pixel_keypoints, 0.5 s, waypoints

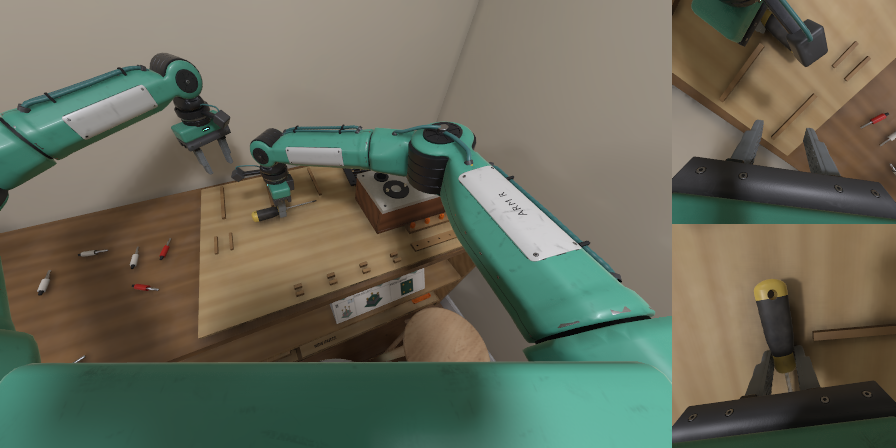R -169 -45 691, -6 66 75, -42 -70 58, 26. L -321 -165 614, 0 64 77, -62 60 -50, 52. Base. Head 0 50. Camera 538, 0 -63 -77

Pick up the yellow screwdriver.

R459413438454468450453461429 L363343498372417497395400498 B500500500
